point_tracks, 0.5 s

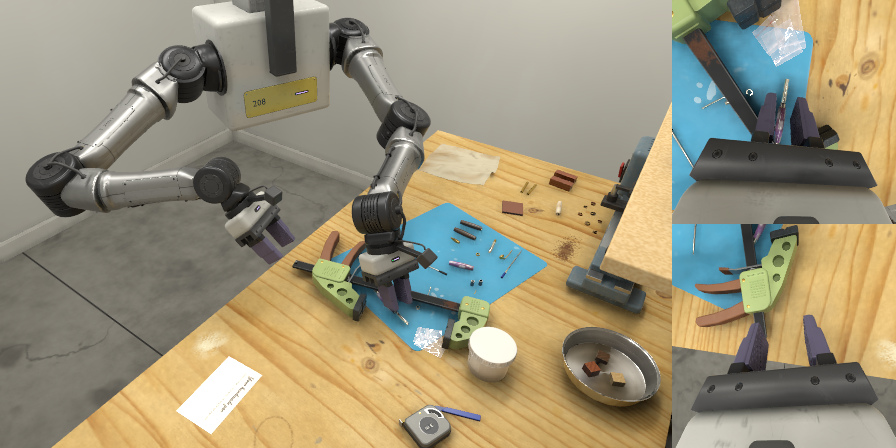R -112 45 961, 63 74 26, -36 57 -74, 46. L 116 143 937, 24 94 24, -85 32 -42, 21. Base. Camera 723, 0 -80 -61
0: (236.1, 200.2, 0.930)
1: (285.2, 236.3, 0.985)
2: (270.1, 256.5, 0.936)
10: (382.4, 239.1, 0.909)
11: (387.2, 302.1, 0.929)
12: (404.6, 293.8, 0.946)
base: (0.000, 0.000, 0.000)

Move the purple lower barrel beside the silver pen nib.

0: (236.1, 200.2, 0.930)
1: (285.2, 236.2, 0.985)
2: (270.1, 256.5, 0.936)
10: (382.1, 248.5, 0.921)
11: (386.9, 310.7, 0.941)
12: (404.0, 302.3, 0.958)
